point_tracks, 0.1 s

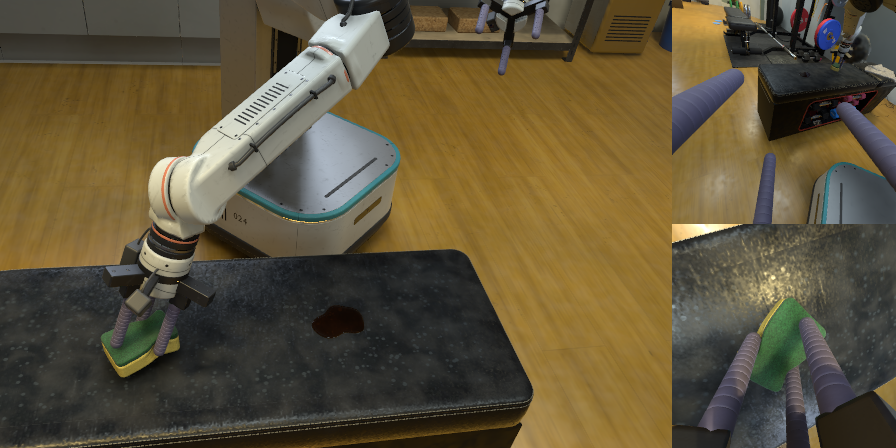R -281 161 877, -38 84 38, -68 2 -73, 52. L 361 -381 1305, -29 76 -58, -87 -46 -17, 116. Camera 1207, 10 -77 -63
0: (161.9, 267.6, 0.831)
1: (161.0, 331.9, 0.903)
2: (115.1, 339.8, 0.851)
10: (511.5, 12.6, 1.375)
11: (477.8, 27.8, 1.294)
12: (530.5, 60.4, 1.317)

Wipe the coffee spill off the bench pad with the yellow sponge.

0: (176.3, 254.9, 0.832)
1: (173.8, 321.2, 0.902)
2: (132.9, 331.6, 0.846)
10: (511.5, 12.5, 1.375)
11: (477.8, 27.7, 1.294)
12: (530.5, 60.3, 1.317)
